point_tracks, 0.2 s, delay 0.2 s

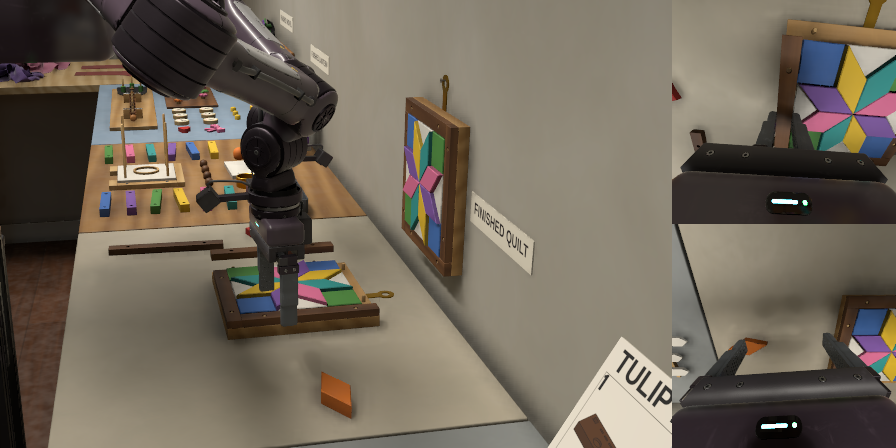R -78 99 1228, 0 95 32, -30 -31 90, 110. L -105 32 1574, -1 95 32, 22 32 -92, 21. Base. Camera 600, 1 -95 -32
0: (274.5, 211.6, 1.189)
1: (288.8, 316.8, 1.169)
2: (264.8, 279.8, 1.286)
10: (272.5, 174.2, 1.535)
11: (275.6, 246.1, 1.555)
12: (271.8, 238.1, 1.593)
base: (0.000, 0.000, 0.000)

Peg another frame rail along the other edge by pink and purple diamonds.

0: (274.6, 211.7, 1.189)
1: (288.9, 316.9, 1.169)
2: (264.9, 279.8, 1.286)
10: (272.6, 180.4, 1.538)
11: (275.3, 251.3, 1.562)
12: (272.2, 244.7, 1.592)
